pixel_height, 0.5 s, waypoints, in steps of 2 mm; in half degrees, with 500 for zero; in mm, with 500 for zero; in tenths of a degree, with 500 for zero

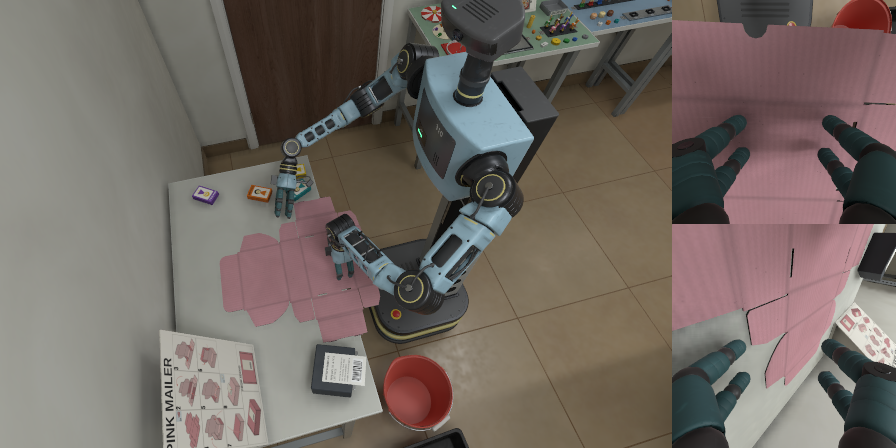R -194 1155 759, -14 59 -79, 20 -77 -61, 72, tips 18 -44 131, 19 44 131, -19 44 131, -19 -44 131. L 4 1188 581, 0 100 0, 25 0 -97, 72, tips 19 44 131, 19 -44 131, -19 -44 131, -19 44 131. Base. Camera 2016, -1 85 53, 100 1 0

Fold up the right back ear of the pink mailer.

R282213429500500500501t500500500i500501501m500501501r500499501 L341265405495500516499t501500500i500499501m500499501r500501501 B500500500
